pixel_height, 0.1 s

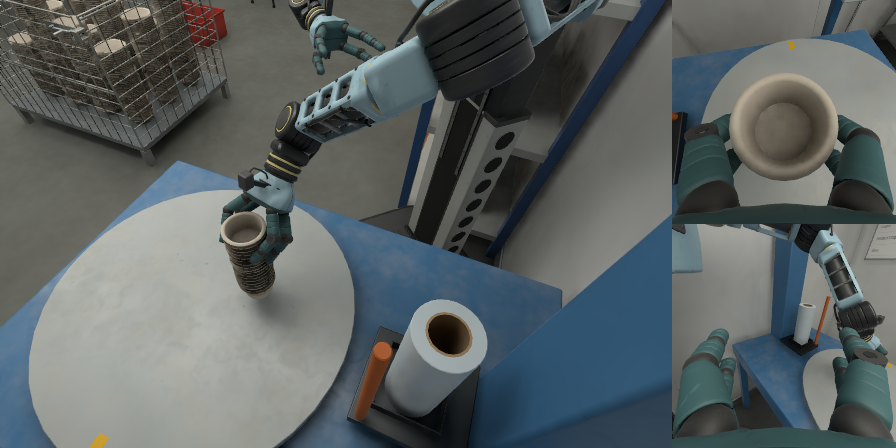R 37 359 722, 44 7 -90, -89 -11 -44, 112, tips 19 -66 131, 19 66 131, -19 66 131, -19 -66 131. L -142 514 361, -43 68 -60, -81 1 58, 54, tips 19 34 131, 19 -36 131, -19 -41 131, -19 39 131. Camera 694, 2 78 63, 100 -2 0

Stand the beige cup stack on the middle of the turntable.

R349057334 L208248176501518501486t500492499i500512498m500515499r500487499
